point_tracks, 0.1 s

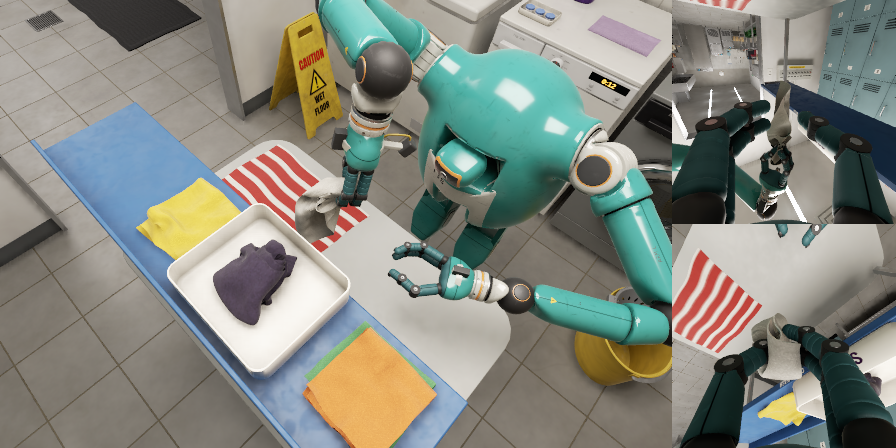R 19 -51 727, -19 64 75, 9 77 -63, 0, tips 0 -9 146, 12 6 148, -12 9 147. L 127 82 857, -96 -25 11, -27 79 -55, 30, tips 0 24 146, 12 -23 147, -12 -23 147. Base. Camera 1809, 2 -55 -83
0: (362.5, 138.7, 0.637)
1: (345.3, 189.3, 0.733)
2: (346.5, 197.7, 0.720)
3: (0.000, -0.009, 0.146)
4: (0.012, 0.006, 0.148)
5: (-0.012, 0.009, 0.147)
10: (456.4, 279.0, 0.843)
11: (395.4, 273.6, 0.843)
12: (400.0, 253.0, 0.870)
13: (0.000, 0.024, 0.146)
14: (0.012, -0.023, 0.147)
15: (-0.012, -0.023, 0.147)
base: (0.000, 0.000, 0.000)

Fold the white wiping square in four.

0: (364.0, 141.7, 0.635)
1: (346.3, 190.7, 0.732)
2: (345.9, 199.1, 0.720)
3: (0.000, 0.009, 0.137)
4: (0.012, -0.009, 0.141)
5: (-0.012, -0.005, 0.141)
10: (455.3, 274.5, 0.853)
11: (395.2, 269.9, 0.849)
12: (399.3, 249.3, 0.876)
